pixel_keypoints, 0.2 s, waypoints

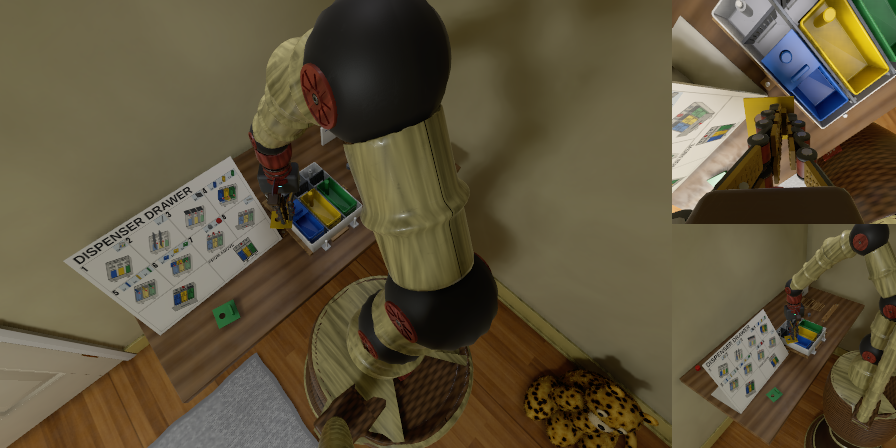R -136 -26 838, -2 56 83, 100 0 2, 5. Base. Camera 860, 0 -49 -87

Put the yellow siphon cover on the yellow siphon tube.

R461425535461466533466468529 B500500500
